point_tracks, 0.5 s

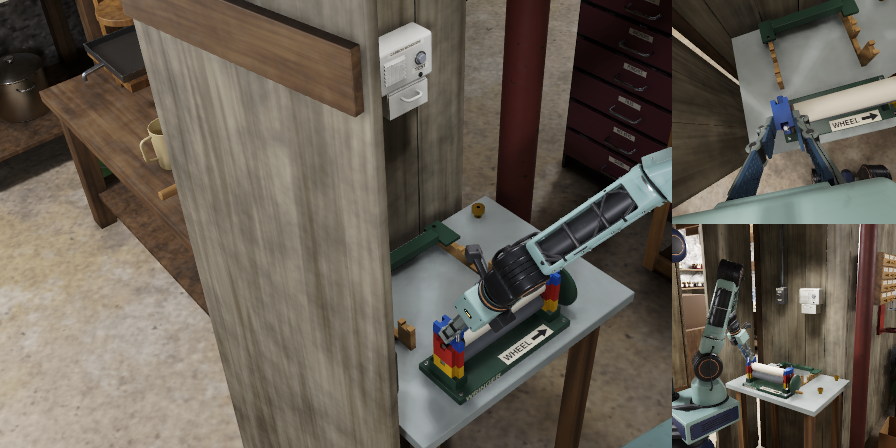R 219 190 1560, -23 42 88, 80 -44 42, 29. Base. Camera 2114, -8 -75 -65
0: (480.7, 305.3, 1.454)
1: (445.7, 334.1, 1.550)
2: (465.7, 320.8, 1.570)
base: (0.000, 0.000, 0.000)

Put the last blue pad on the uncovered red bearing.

0: (479.9, 313.7, 1.468)
1: (451.2, 337.8, 1.569)
2: (459.3, 332.4, 1.577)
